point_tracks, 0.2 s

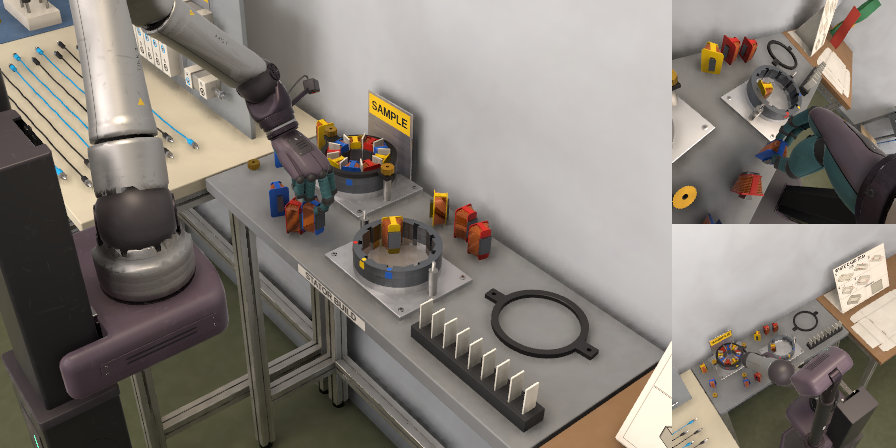R -39 -39 1528, 2 81 58, 71 40 -58, 20, tips 15 28 124, 24 64 125, 6 64 125, -10 40 60, -21 40 54. Base. Camera 1806, -2 -81 -58
0: (310.8, 142.9, 1.458)
1: (305.5, 196.7, 1.540)
2: (321.2, 205.3, 1.517)
3: (0.015, 0.028, 0.124)
4: (0.024, 0.064, 0.125)
5: (0.006, 0.064, 0.125)
6: (-0.010, 0.040, 0.060)
7: (-0.021, 0.040, 0.054)
base: (0.000, 0.000, 0.000)

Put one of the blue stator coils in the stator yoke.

0: (315.6, 114.5, 1.421)
1: (312.8, 172.7, 1.499)
2: (323.0, 178.1, 1.484)
3: (0.017, 0.049, 0.118)
4: (0.022, 0.052, 0.122)
5: (0.005, 0.055, 0.121)
6: (-0.010, 0.041, 0.058)
7: (-0.021, 0.041, 0.053)
